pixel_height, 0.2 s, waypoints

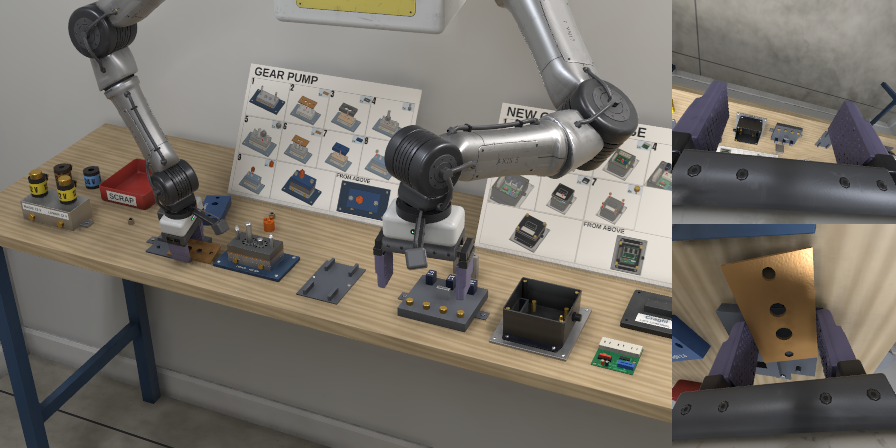R -361 1182 1944, 2 98 22, -36 21 -91, 56. L 80 792 1194, 0 100 0, -94 0 34, 94. Base. Camera 1206, -2 51 86, 100 4 0

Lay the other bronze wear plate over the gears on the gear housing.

R187243024501500500490 L423278414 B500500500
